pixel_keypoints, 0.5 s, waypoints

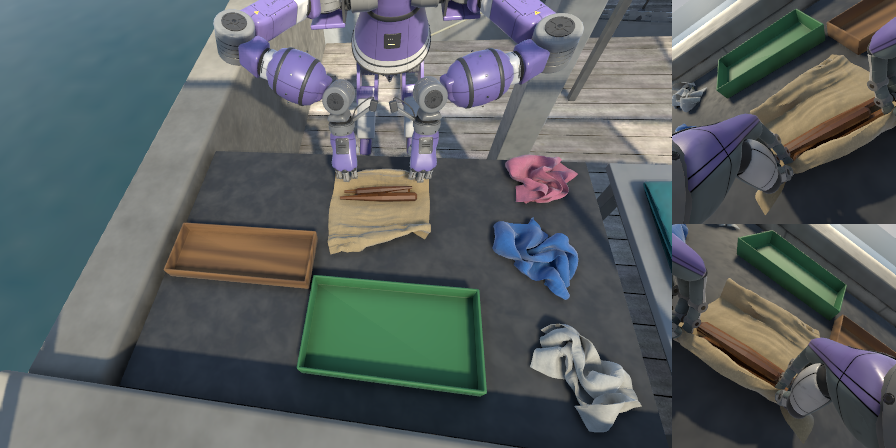R 49 -151 1002, 17 27 95, -7 96 -27, 0, tips 17 46 121, 21 58 126, 4 54 124, -13 52 122. L 215 -147 981, 6 27 96, 0 -96 27, 0, tips 17 -47 121, 23 -59 125, 4 -55 124, -13 -52 122. Base. Camera 1647, -11 -52 -85

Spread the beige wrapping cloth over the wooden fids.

R509415477516426481516437485t502518491i499483493m500495498r500500500 L584413478577425483577436487t501483492i497516493m500505497r500500500 B500500500
